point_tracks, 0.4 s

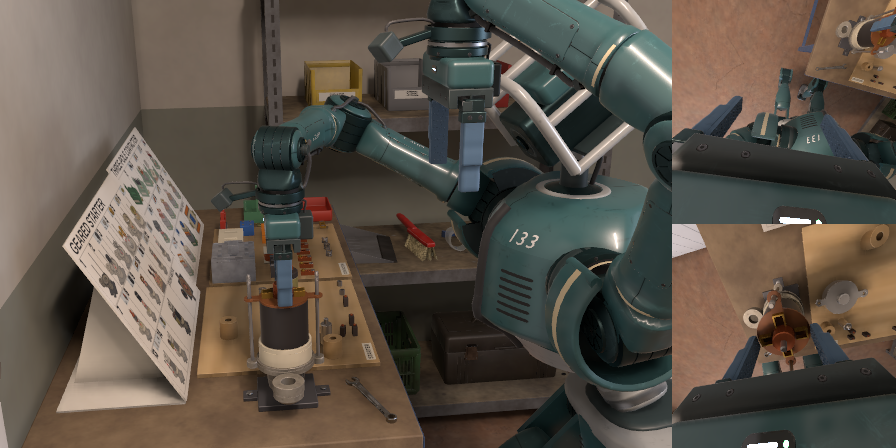R -78 93 1130, 1 95 32, -12 -31 94, 71. L 129 -64 848, 1 95 32, -14 -32 94, 110. Base. Camera 625, -1 -95 -32
0: (279.8, 208.1, 1.092)
1: (284.2, 298.3, 1.087)
2: (280.7, 274.0, 1.173)
10: (455.8, 54.5, 0.810)
11: (436.0, 151.5, 0.909)
12: (469.2, 180.2, 0.787)
base: (0.000, 0.000, 0.000)

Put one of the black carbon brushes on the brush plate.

0: (285.9, 171.7, 1.092)
1: (285.6, 261.7, 1.087)
2: (290.9, 240.0, 1.174)
10: (455.7, 54.5, 0.810)
11: (435.8, 151.4, 0.909)
12: (469.0, 180.2, 0.787)
